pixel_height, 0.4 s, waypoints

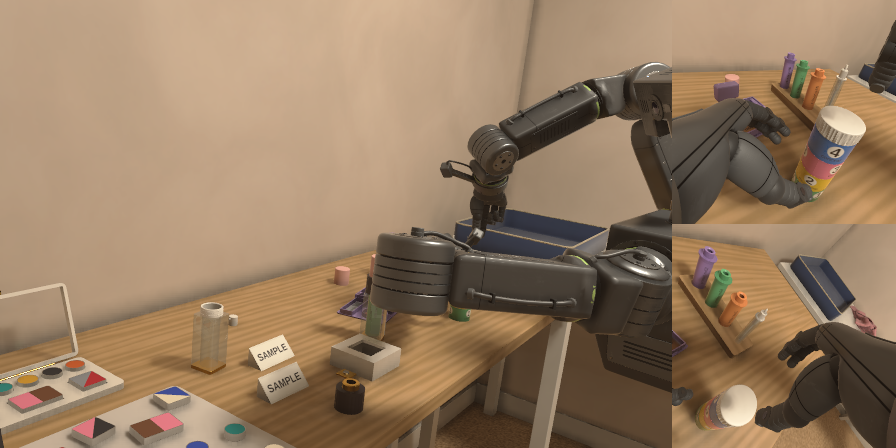R 303 264 1220, 1 100 0, 30 0 95, 55, tips 12 5 105, 20 73 105, 5 73 105, -8 33 55, -18 33 50. L 253 363 1177, 60 62 51, 65 1 -76, 55, tips 12 -6 104, 20 -73 105, 5 -73 105, -9 -34 55, -18 -32 50. Base. Camera 432, 2 21 98, 100 -10 0

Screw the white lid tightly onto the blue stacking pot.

R493203225500500500504t500498500i500502500m500502500r500500500l500500499 L435236170500500500504t500502500i500498500m500498500r500500499l500500500 B500500500
